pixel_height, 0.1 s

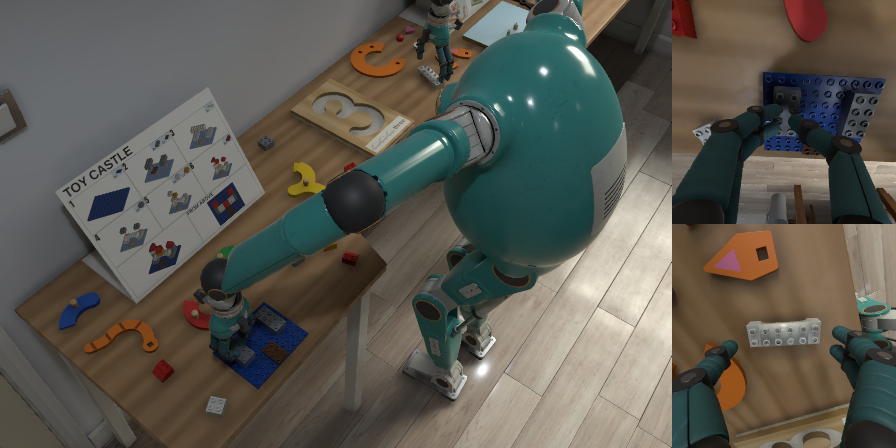R 290 1145 1555, 1 100 0, 51 -1 -86, 105, tips 0 -61 146, 12 61 147, -12 61 147. L -194 1145 632, -1 100 1, 61 0 79, 8, tips 0 14 145, 12 -11 147, -12 -12 147. Base. Camera 1195, 0 77 64, 100 -1 0

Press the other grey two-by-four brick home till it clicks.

R431065050500500500499t500500500i500500500m500501500 L236344049500500500494t500495498i500505498m500505498 B500500500
